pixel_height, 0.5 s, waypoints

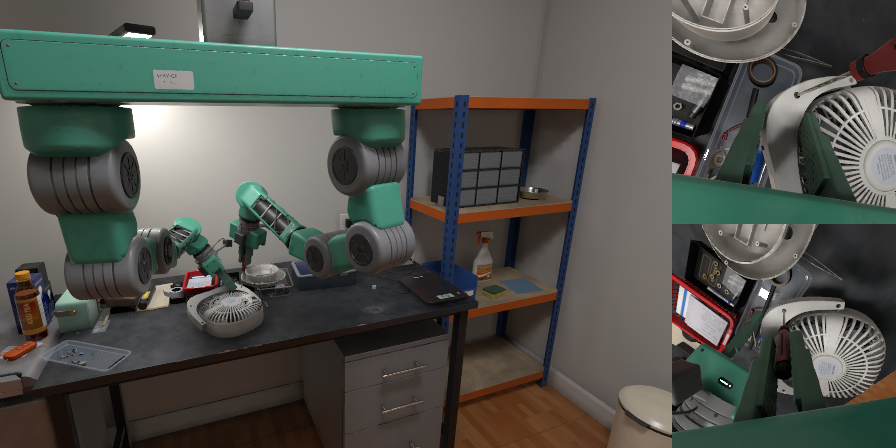R -298 463 1171, -20 96 18, 86 26 -44, 14. L -344 551 1186, 51 84 18, 40 -4 -92, 36. Base. Camera 623, 0 27 96, 100 0 0

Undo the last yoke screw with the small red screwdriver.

R243263160471634525486 L233285073500500500497 B500500500
